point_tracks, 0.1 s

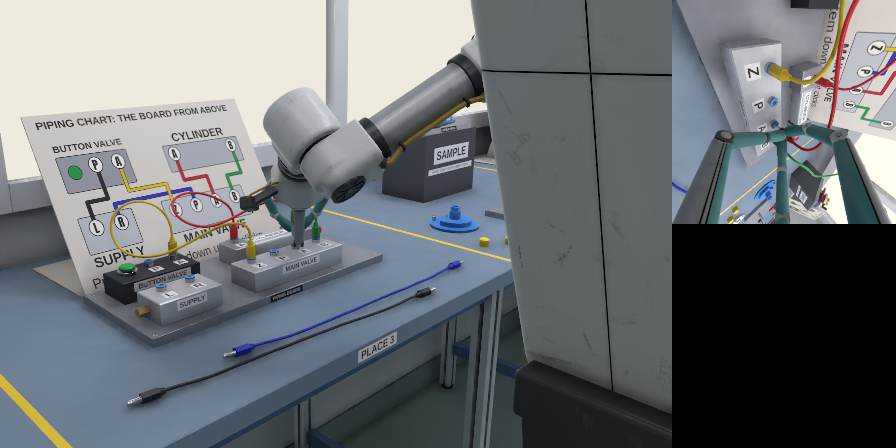R -66 7 1013, -9 43 90, -7 -90 42, 1, tips 0 -3 195, 8 2 197, -9 2 197. Base. Camera 1187, 1 -96 -29
0: (296.9, 192.7, 0.905)
1: (294.7, 233.0, 1.009)
2: (294.2, 221.2, 1.017)
3: (0.000, -0.003, 0.195)
4: (0.008, 0.002, 0.197)
5: (-0.009, 0.002, 0.197)
base: (0.000, 0.000, 0.000)

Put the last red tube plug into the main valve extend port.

0: (297.1, 197.3, 0.906)
1: (295.0, 240.8, 1.007)
2: (294.1, 221.6, 1.022)
3: (0.000, 0.007, 0.191)
4: (-0.015, -0.008, 0.186)
5: (0.014, -0.008, 0.186)
